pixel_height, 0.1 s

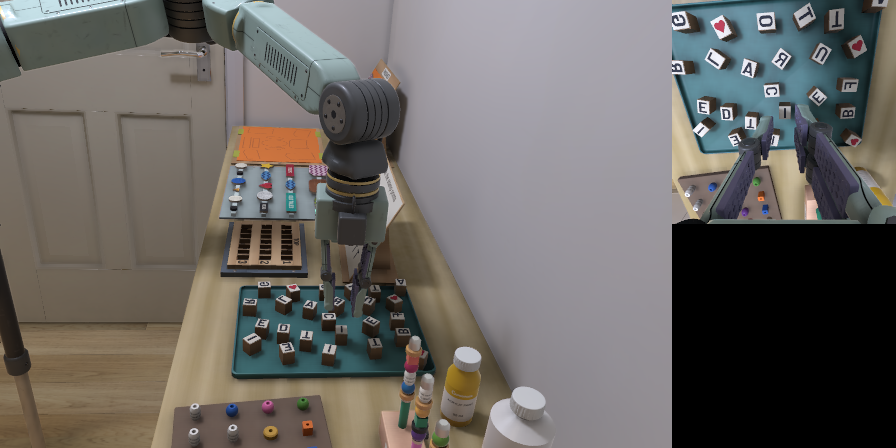R 36 417 634, 0 100 0, 100 0 2, 22. Base. Camera 493, 3 44 90, 100 -6 0

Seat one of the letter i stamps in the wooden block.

R343295077500500500500 B500500500
